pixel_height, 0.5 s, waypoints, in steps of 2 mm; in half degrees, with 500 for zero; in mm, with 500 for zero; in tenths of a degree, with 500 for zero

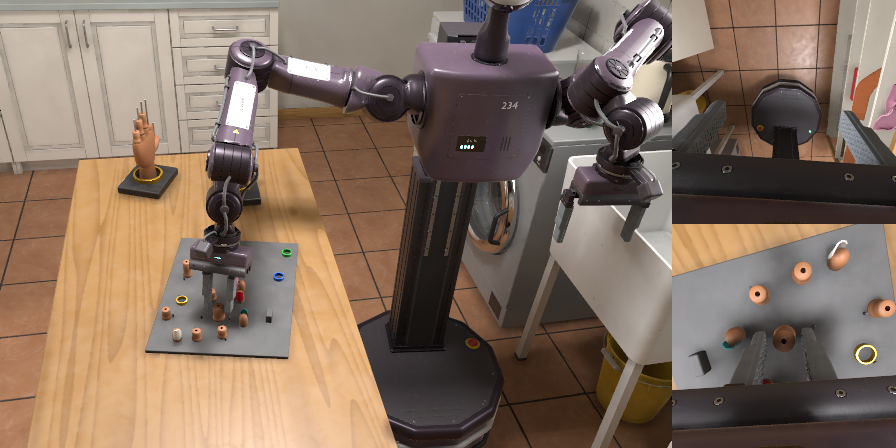R -179 903 951, -5 95 -30, -98 0 17, 33. L 474 645 888, 0 100 0, -100 0 -9, 110. Base. Camera 1829, 3 59 81, 100 -6 0

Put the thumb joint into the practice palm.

R218306458500500500500 L593232592500500500500 B500500500
